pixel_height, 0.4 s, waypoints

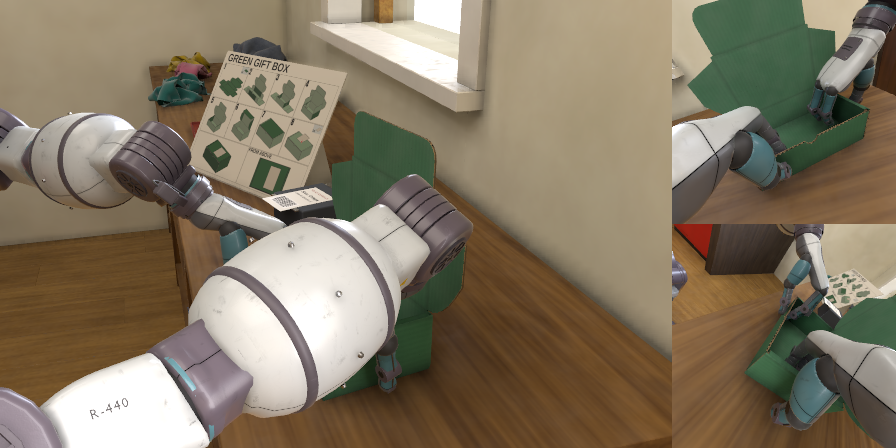R 43 503 763, 14 99 3, -43 4 90, 47, tips 21 24 153, 30 92 154, 6 92 154. L -100 484 891, 16 96 -22, -93 7 -37, 0, tips 21 -50 152, 28 -67 154, 5 -66 154. Base. Camera 535, 0 38 93, 100 1 0

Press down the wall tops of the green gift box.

R372354044500500500501t500500500i500500500m500499500 L266305045499501501500t499473488i501521490m502509495 B500500500
